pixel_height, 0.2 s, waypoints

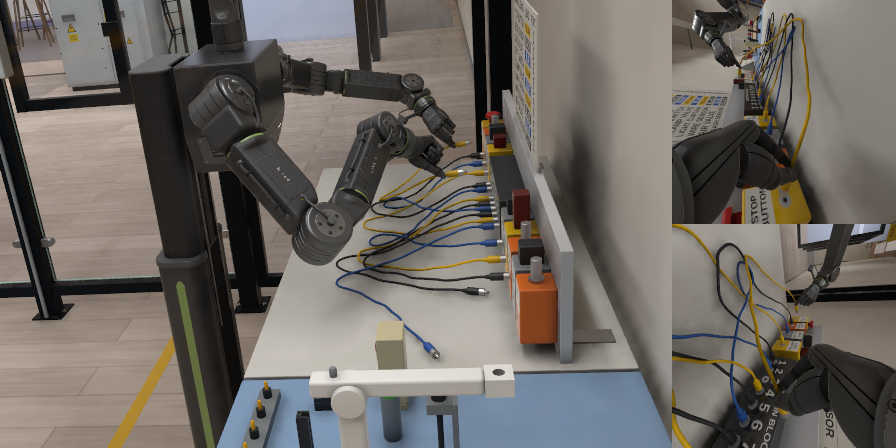R 175 574 1651, 70 71 -11, 19 -3 98, 0, tips 10 32 105, 13 46 106, 6 37 55, -8 35 49, -18 35 44. L 258 649 2105, 64 76 -7, 7 4 100, 0, tips 12 -33 105, 13 -47 106, 6 -37 54, -8 -36 48, -18 -35 44. Base. Camera 721, -4 38 93, 100 10 0

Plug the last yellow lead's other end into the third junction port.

R439172147500500500500t503509497i501491497m500500500r500500500l500500500 L455145065501504501500t502483494i503515495m500500499r500500499l500499499 B500500500
